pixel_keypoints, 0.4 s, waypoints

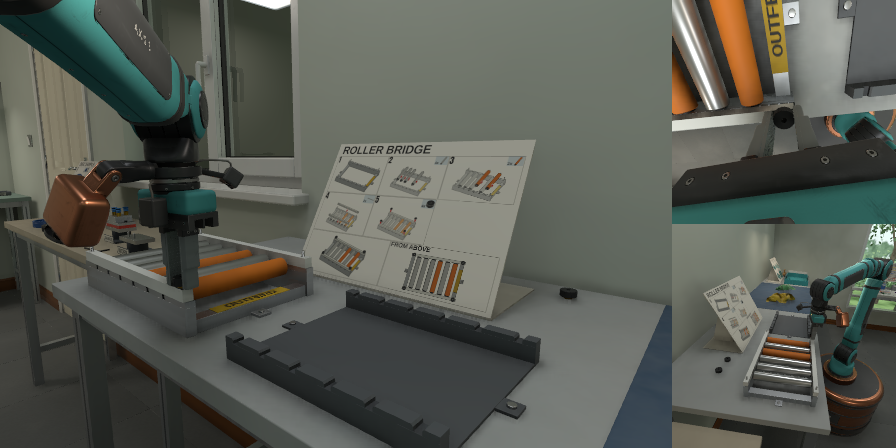R -210 74 597, 2 99 17, 81 8 -58, 25. Camera 248, -1 -99 -16

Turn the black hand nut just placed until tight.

R340448501343577489351580512
